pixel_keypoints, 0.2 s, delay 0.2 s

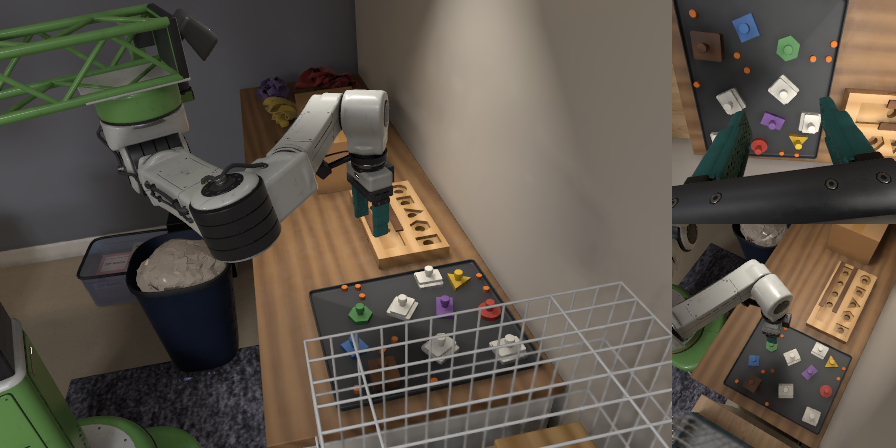R 68 -8 1029, 7 82 57, -43 -49 76, 67. Base. Camera 852, -7 -82 -57

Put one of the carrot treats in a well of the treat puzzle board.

R522448585529528597521512564 B500500500
